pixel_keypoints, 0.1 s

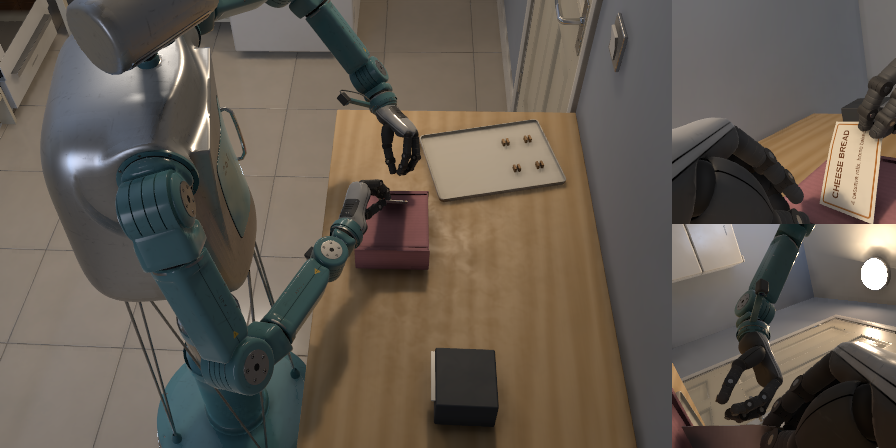R 94 -52 1579, 63 -7 78, -2 -100 -8, 0, tips 15 40 124, 21 52 125, 4 50 125. L 135 -121 1674, -5 98 19, -76 -16 62, 6, tips 15 -36 125, 21 -57 125, 4 -57 126. Base. Camera 1309, -5 -65 -76

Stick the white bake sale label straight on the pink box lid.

R508474504544476503544463503t500507498i500496498m501495497 L563334500556415499564417501t500500500i500500501m500500500 B500500500
